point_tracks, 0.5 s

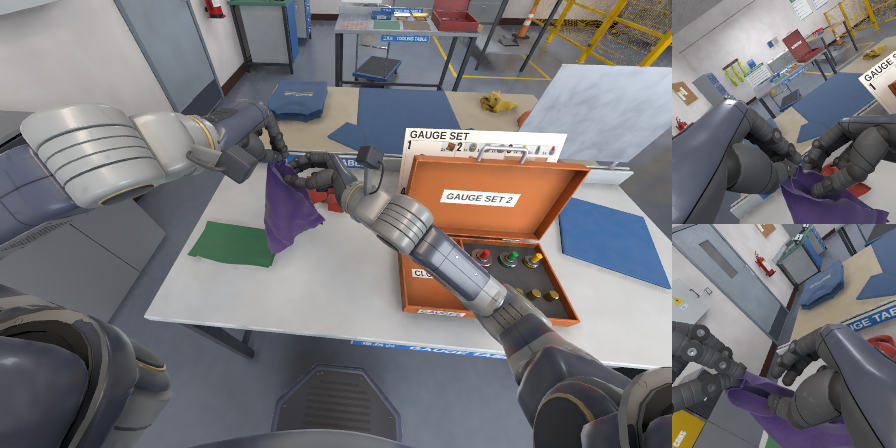R -85 -98 458, -96 -1 28, 18 -78 60, 14, tips 15 32 124, 24 62 125, 6 62 125, -10 40 66, -21 39 60. L -99 -122 403, 26 19 95, -27 96 -12, 0, tips 14 -43 124, 24 -48 125, 5 -50 124, -10 -43 56, -22 -42 51. Base. Head 5 52. Camera 606, 0 -61 -79
0: (351.8, 169.2, 0.424)
1: (289.0, 178.5, 0.448)
2: (294.2, 167.1, 0.468)
3: (0.015, 0.032, 0.124)
4: (0.024, 0.062, 0.125)
5: (0.006, 0.062, 0.125)
6: (-0.010, 0.040, 0.066)
7: (-0.021, 0.039, 0.060)
10: (229.3, 106.0, 0.290)
11: (275.5, 157.4, 0.402)
12: (278.9, 146.7, 0.405)
13: (0.014, -0.043, 0.124)
14: (0.024, -0.048, 0.125)
15: (0.005, -0.050, 0.124)
16: (-0.010, -0.043, 0.056)
17: (-0.022, -0.042, 0.051)
base: (0.000, 0.000, 0.000)
head: (0.088, 0.908)

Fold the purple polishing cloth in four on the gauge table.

0: (352.1, 177.2, 0.439)
1: (291.4, 185.8, 0.463)
2: (296.4, 174.4, 0.484)
5: (0.006, 0.062, 0.126)
6: (-0.010, 0.040, 0.065)
10: (229.4, 105.9, 0.290)
11: (275.6, 157.4, 0.402)
12: (279.1, 146.7, 0.405)
13: (0.020, -0.077, 0.104)
14: (0.018, -0.031, 0.116)
15: (0.005, -0.035, 0.115)
